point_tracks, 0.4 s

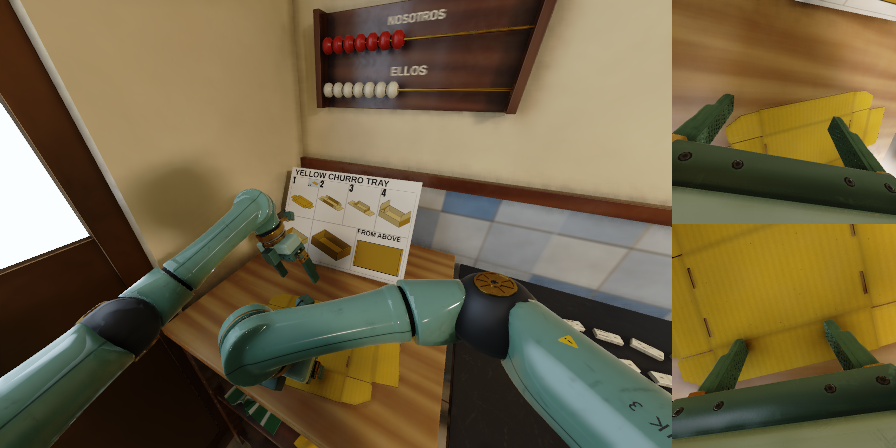R -79 279 448, 12 62 78, 95 16 -28, 89. L -100 133 591, 37 81 45, 79 -2 -61, 110. Base. Camera 1244, 0 -86 -51
0: (276.0, 352.5, 0.355)
1: (271.9, 353.8, 0.463)
2: (321.2, 371.9, 0.433)
10: (274.4, 238.1, 0.537)
11: (315.1, 276.5, 0.551)
12: (281.1, 270.8, 0.631)
base: (0.000, 0.000, 0.000)

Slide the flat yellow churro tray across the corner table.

0: (270.0, 355.3, 0.355)
1: (267.4, 356.4, 0.463)
2: (316.5, 375.2, 0.432)
10: (274.4, 238.1, 0.538)
11: (315.1, 276.4, 0.552)
12: (281.1, 270.8, 0.632)
